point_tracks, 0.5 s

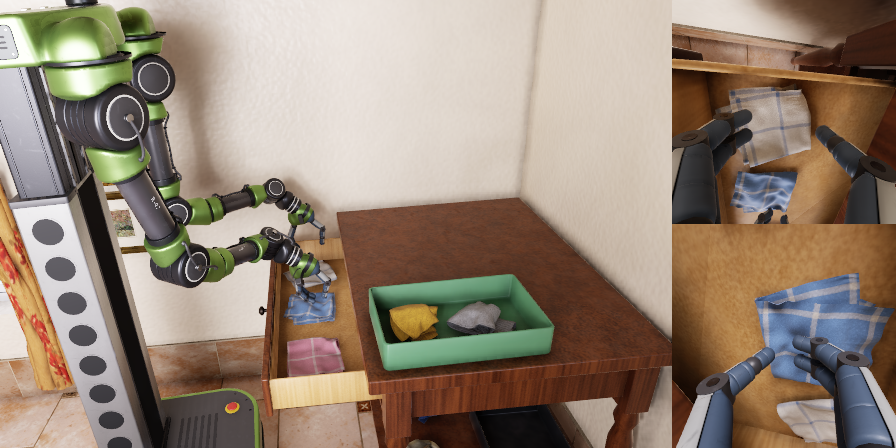R -56 219 1548, 34 82 47, -94 27 20, 19, tips 0 -19 145, 12 18 147, -12 18 147. L -93 70 1764, 23 87 44, 97 -24 -3, 69, tips 0 44 145, 12 -43 147, -12 -42 147. Base. Camera 1542, -5 -90 -43
0: (302.5, 264.1, 1.492)
1: (322.8, 293.0, 1.545)
2: (310.8, 296.1, 1.552)
3: (0.000, -0.019, 0.145)
4: (0.012, 0.018, 0.147)
5: (-0.012, 0.018, 0.147)
10: (299.5, 212.7, 1.712)
11: (320.8, 239.8, 1.763)
12: (296.0, 246.0, 1.766)
13: (0.000, 0.044, 0.145)
14: (0.012, -0.043, 0.147)
15: (-0.012, -0.042, 0.147)
base: (0.000, 0.000, 0.000)

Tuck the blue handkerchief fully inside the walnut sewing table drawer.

0: (303.0, 267.3, 1.526)
1: (325.3, 296.0, 1.568)
2: (313.7, 300.1, 1.576)
4: (0.012, 0.017, 0.146)
5: (-0.012, 0.017, 0.146)
10: (299.5, 212.7, 1.712)
11: (320.8, 239.8, 1.763)
12: (295.9, 246.0, 1.765)
13: (0.000, 0.045, 0.146)
14: (0.012, -0.044, 0.147)
15: (-0.012, -0.043, 0.147)
